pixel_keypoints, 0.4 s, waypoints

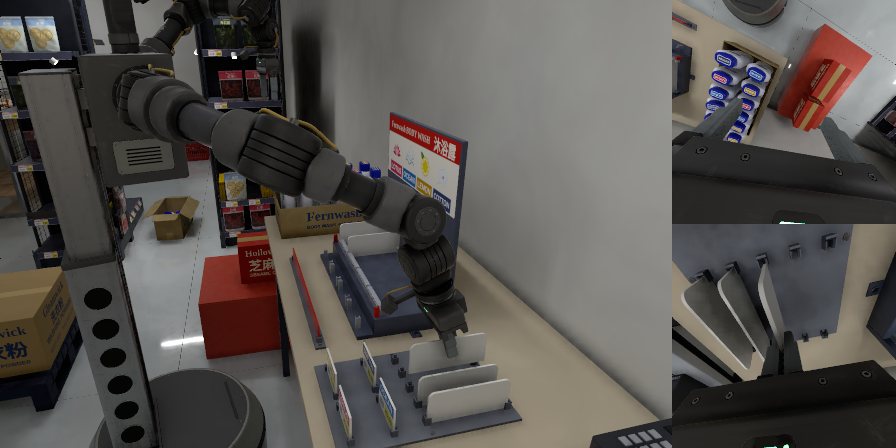R 213 233 818, 30 86 42, -23 -36 90, 3. L -236 -457 1543, 1 93 38, -43 -34 84, 110. Base. Camera 607, -1 -93 -38

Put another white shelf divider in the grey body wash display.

R579545567594622567590615560 L430252500428304500438309500 B500500500
